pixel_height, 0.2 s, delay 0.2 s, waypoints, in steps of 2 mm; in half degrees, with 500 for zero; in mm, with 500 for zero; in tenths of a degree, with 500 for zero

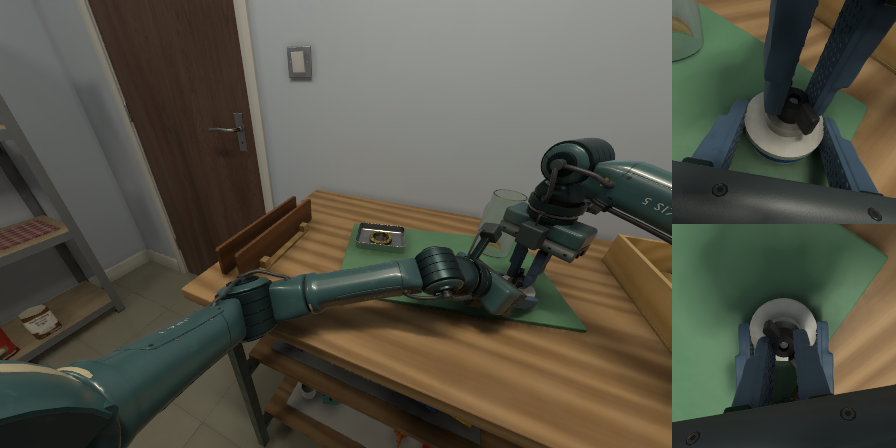R 339 309 356, 0 100 1, 48 1 -88, 18. L 335 345 356, 86 43 27, 29 0 -96, 59. Base. Camera 1196, 0 50 87, 100 0 0

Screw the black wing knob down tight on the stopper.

R520273444500575501491 L511289424500499502487 B500500500
